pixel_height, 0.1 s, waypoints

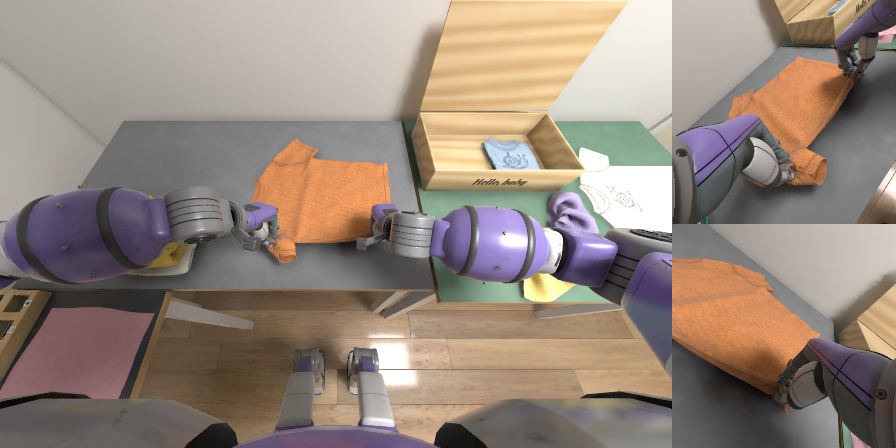R 107 539 257, 0 100 -4, -4 4 100, 0, tips 16 42 125, 22 55 126, 5 51 125, -13 47 121. L -154 490 216, 0 98 -20, -32 -18 -93, 0, tips 16 -38 125, 21 -51 126, 6 -48 126, -12 -47 122. Base. Head 0 62. Camera 571, 0 88 47, 100 0 0

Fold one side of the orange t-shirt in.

R376228041497500500500t503533483i498481491m500491495r500500500 L270222104499495500501t504465483i498522489m499511494r500500499 B500499500 E499499
